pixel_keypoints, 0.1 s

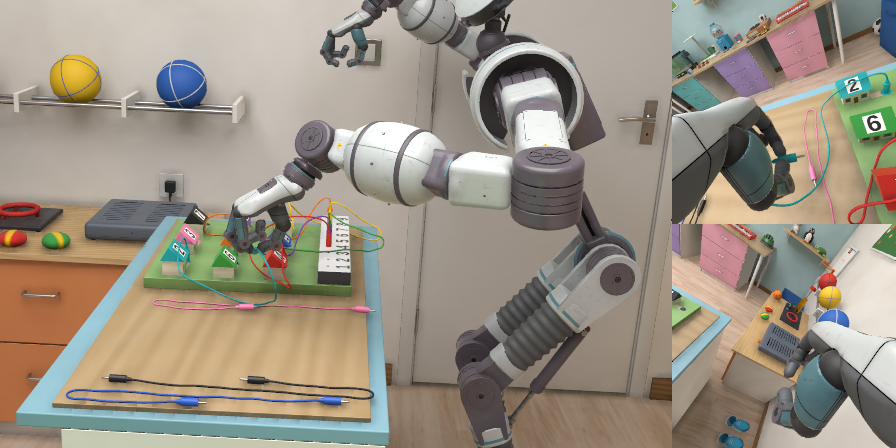R 21 -453 2547, -4 96 28, -100 -7 7, 8, tips 24 39 134, 26 79 135, 9 55 93. L -157 59 1730, -7 94 34, 95 -5 31, 0, tips 25 -45 133, 27 -71 135, 9 -55 79. Base. Camera 688, 5 -96 -28

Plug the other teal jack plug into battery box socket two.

R508202500512265500499265500t500499499i500500501m500499500 L425451507429538504418539506t501496498i501504498m500500502 B500500500
